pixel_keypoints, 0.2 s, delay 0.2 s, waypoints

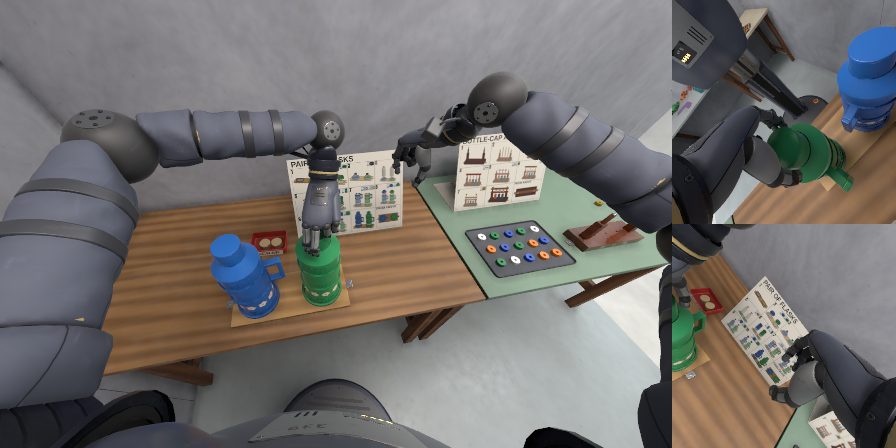R 167 -115 531, 0 66 75, -53 -64 55, 27, tips 15 17 124, 15 76 125, 7 43 74, -10 40 66, -21 39 59. L -45 23 520, 1 57 82, 12 -81 57, 69, tips 15 -4 124, 23 -89 125, 7 -89 125, -10 -42 58, -22 -41 53. Base. Camera 1482, 0 -66 -76

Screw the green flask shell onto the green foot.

R583352499577435495561418503t500500500i500500500m500500500r500500500l499500499 L478462500474493492485535506t500500500i500501500m499500501r500501505l501503505
